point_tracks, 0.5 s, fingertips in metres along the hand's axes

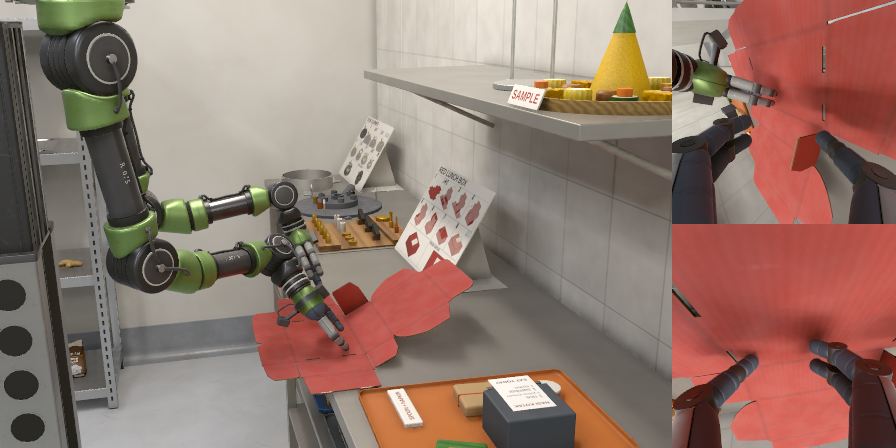R 6 252 1672, 56 72 42, -25 -33 91, 55, tips 0 -37 145, 12 35 147, -12 35 146. L -44 137 1811, 37 77 -52, 14 50 85, 70, tips 0 44 146, 12 -43 147, -12 -43 147. Base. Camera 1571, -3 -96 -27
0: (307.0, 299.4, 1.622)
1: (342.2, 343.5, 1.638)
2: (333.6, 327.8, 1.706)
3 thumb: (0.000, -0.037, 0.145)
4 index: (0.012, 0.035, 0.147)
5 middle: (-0.012, 0.035, 0.146)
10: (299.5, 240.6, 1.873)
11: (319.6, 287.4, 1.849)
12: (313.6, 271.1, 1.773)
13 thumb: (0.000, 0.044, 0.146)
14 index: (0.012, -0.043, 0.147)
15 middle: (-0.012, -0.043, 0.147)
base: (0.000, 0.000, 0.000)

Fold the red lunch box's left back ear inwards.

0: (309.9, 294.1, 1.620)
1: (341.5, 342.1, 1.631)
2: (333.4, 325.8, 1.703)
3 thumb: (0.000, -0.037, 0.146)
4 index: (0.012, 0.042, 0.148)
10: (240.2, 251.2, 1.826)
11: (267.7, 295.9, 1.820)
12: (275.4, 274.6, 1.753)
